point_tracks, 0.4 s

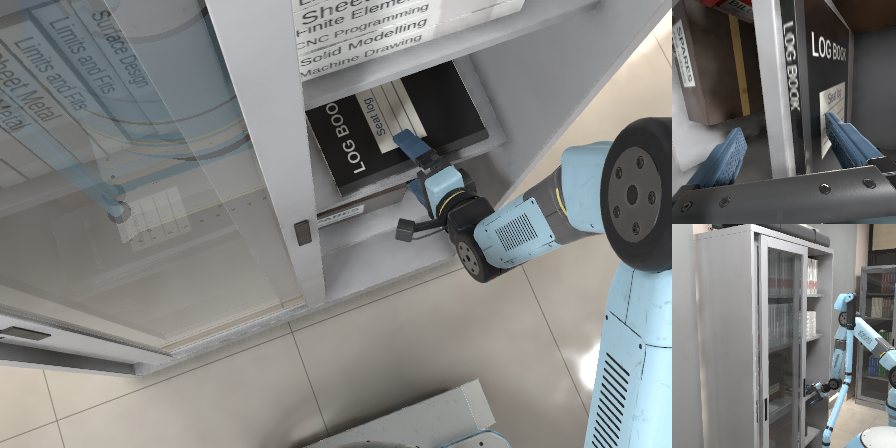R 119 -96 1132, -43 -56 71, -29 -66 -70, 94. Camera 1057, 0 -24 -97
0: (451.8, 203.2, 1.047)
1: (417.9, 186.9, 1.172)
2: (402.5, 135.1, 1.093)

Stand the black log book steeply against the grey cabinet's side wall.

0: (457.8, 218.4, 1.046)
1: (424.0, 202.4, 1.171)
2: (408.1, 150.5, 1.094)
